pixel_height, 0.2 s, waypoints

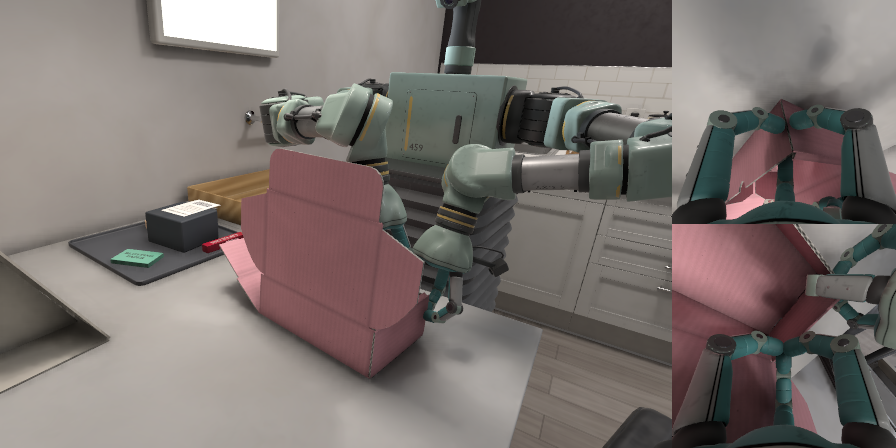R 78 275 502, 18 97 -18, 84 -24 -49, 1, tips 0 -9 131, 7 4 130, -7 4 130. L 154 347 547, -26 95 -19, 43 -6 -90, 8, tips 0 16 131, 7 -4 128, -12 -5 129. Base. Camera 381, 2 34 94, 100 -5 0

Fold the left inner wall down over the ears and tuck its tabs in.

R393300096500506496501t500500501i500500502m500500502 L420316032500500500492t499485486i492512493m514506489 B500500500
